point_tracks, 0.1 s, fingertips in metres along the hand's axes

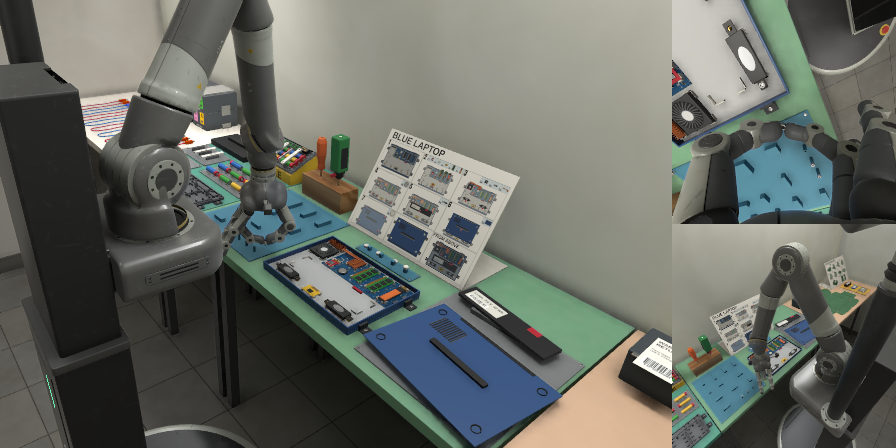R -179 45 1351, -5 88 47, -98 4 -17, 1, tips 0 -14 158, 30 103 173, 0 10 160, -30 105 172. Base. Camera 737, 5 -88 -47
0: (262.8, 197.9, 1.294)
1: (267.9, 240.8, 1.352)
2: (259.4, 241.2, 1.349)
3 thumb: (0.000, -0.014, 0.158)
4 index: (0.030, 0.103, 0.173)
5 middle: (0.000, 0.010, 0.160)
6 ring: (-0.030, 0.105, 0.172)
base: (0.000, 0.000, 0.000)

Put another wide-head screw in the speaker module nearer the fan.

0: (277.9, 205.9, 1.256)
1: (282.3, 249.7, 1.314)
2: (273.8, 250.1, 1.311)
3 thumb: (0.000, -0.009, 0.155)
4 index: (0.030, 0.098, 0.176)
5 middle: (0.000, 0.004, 0.156)
6 ring: (-0.030, 0.108, 0.171)
